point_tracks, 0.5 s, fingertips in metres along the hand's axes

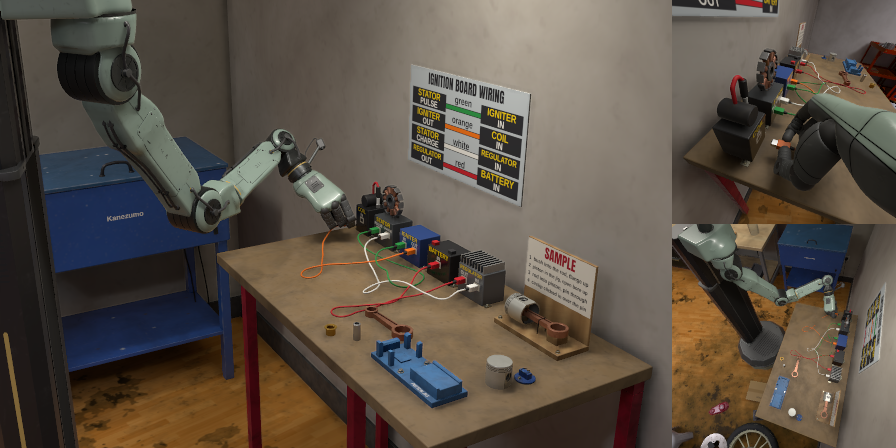R 25 4 2022, 41 76 50, 48 29 -83, 0, tips 22 43 128, 24 70 131, 8 54 75, -13 51 68. Base. Camera 734, 0 -94 -35
0: (325.1, 187.6, 1.961)
1: (343.1, 223.5, 2.030)
2: (347.0, 225.8, 2.013)
3 thumb: (0.022, 0.043, 0.128)
4 index: (0.024, 0.070, 0.131)
5 middle: (0.008, 0.054, 0.075)
6 ring: (-0.013, 0.051, 0.068)
base: (0.000, 0.000, 0.000)

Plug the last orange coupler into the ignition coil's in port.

0: (326.4, 186.5, 1.966)
1: (343.9, 223.7, 2.031)
2: (347.4, 226.0, 2.014)
3 thumb: (0.027, 0.063, 0.117)
4 index: (0.029, 0.050, 0.117)
5 middle: (0.008, 0.055, 0.075)
6 ring: (-0.013, 0.051, 0.067)
